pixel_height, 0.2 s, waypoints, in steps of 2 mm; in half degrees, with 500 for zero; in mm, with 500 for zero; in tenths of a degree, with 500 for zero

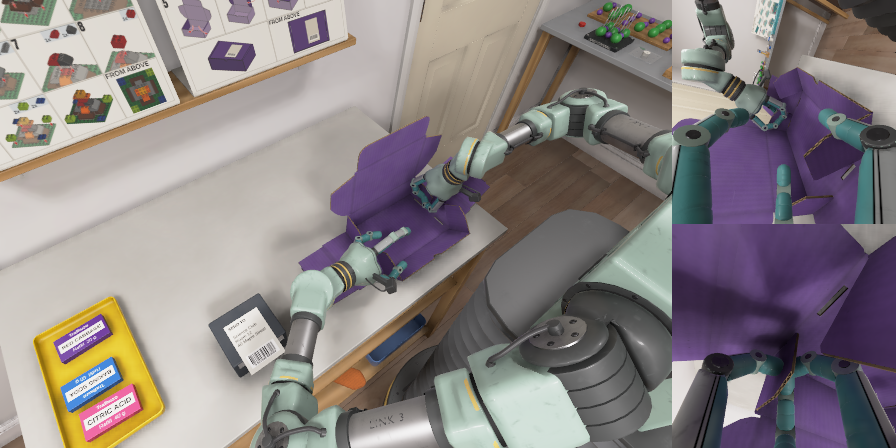R 255 790 680, -24 92 31, -79 0 -61, 0, tips 0 -9 132, 6 5 132, -5 5 132. L 146 716 473, 74 24 63, 36 65 -67, 86, tips 0 51 147, 45 -25 147, -44 -26 146. Base. Camera 1624, 2 80 59, 100 -2 0

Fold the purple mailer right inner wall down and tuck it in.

R422197415499500499507t500515489i483488482m519487481 L386236455494500496501t500500499i500500500m500501501 B500500500
